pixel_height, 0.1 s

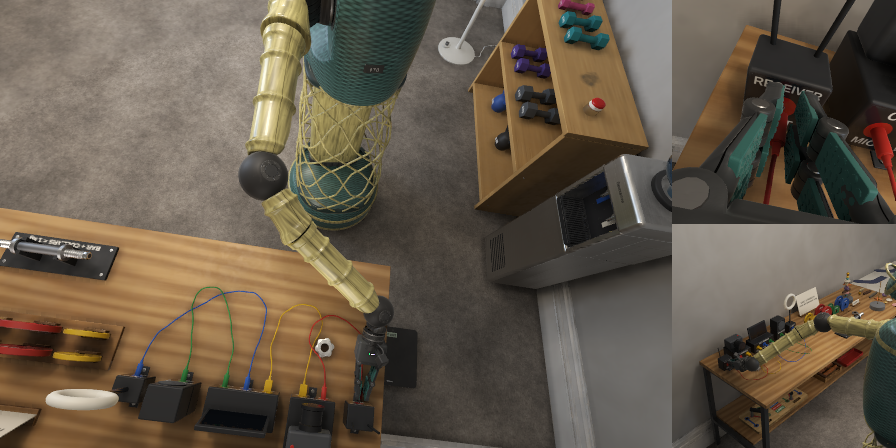R 184 991 -103, -15 43 -89, -99 0 16, 13. Base. Camera 1055, 10 92 37, 99 -11 0

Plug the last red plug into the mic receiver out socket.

R361391064500500500493 B500500500
